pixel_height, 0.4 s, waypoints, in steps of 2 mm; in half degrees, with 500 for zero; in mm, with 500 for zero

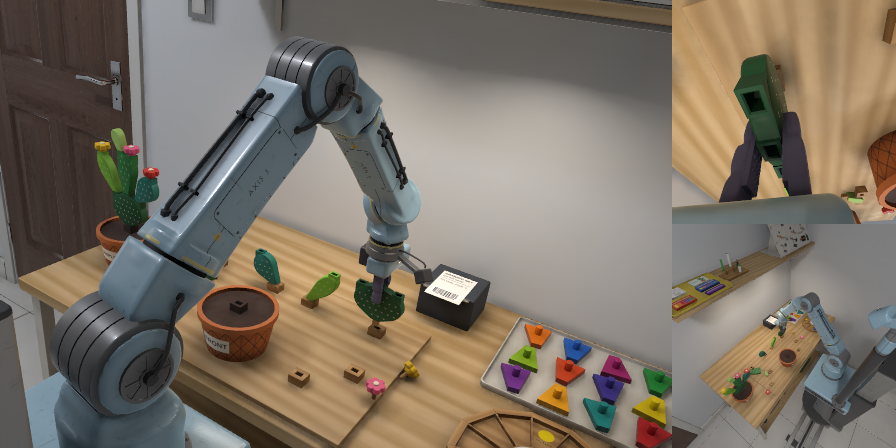R 140 572 934, 1 100 0, -53 0 -85, 17. Camera 1439, 4 42 91, 99 -10 0

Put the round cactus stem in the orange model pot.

R307265469500501501483
